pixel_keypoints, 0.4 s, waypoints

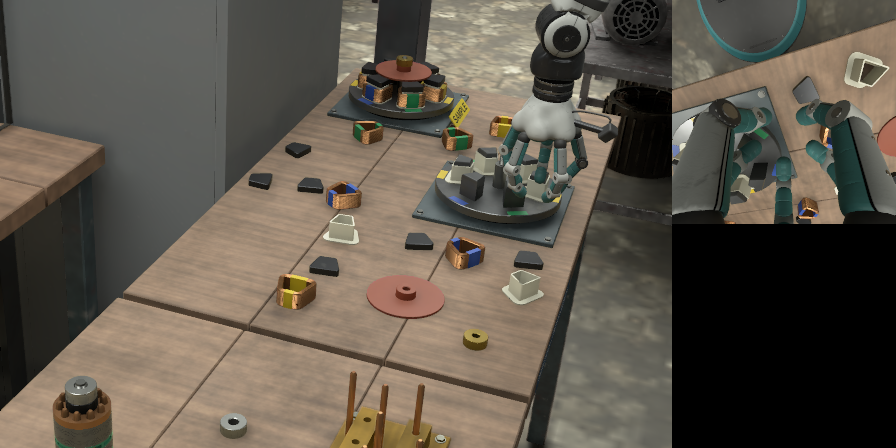R 316 -63 1695, -6 87 48, -100 -5 -3, 51, tips 0 -34 146, 33 -11 146, 20 27 146, -20 27 146, -32 -11 147. Base. Camera 1707, 6 -88 -47

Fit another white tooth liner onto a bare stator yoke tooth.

R699445445708547453664557439t500500500i501500500m500500500r500500500l499500500 B500500500
